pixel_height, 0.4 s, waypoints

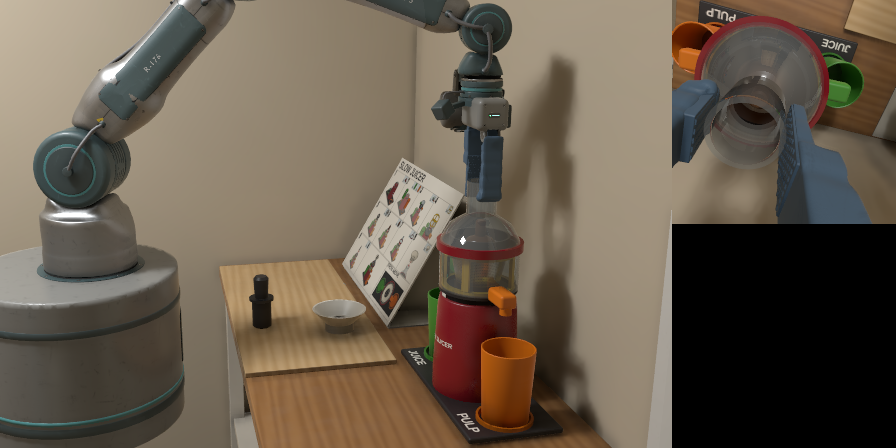R 222 275 1263, -1 100 0, -17 0 98, 46. Camera 610, 0 25 97, 100 0 0

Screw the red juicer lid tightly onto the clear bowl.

R480189336499533499497
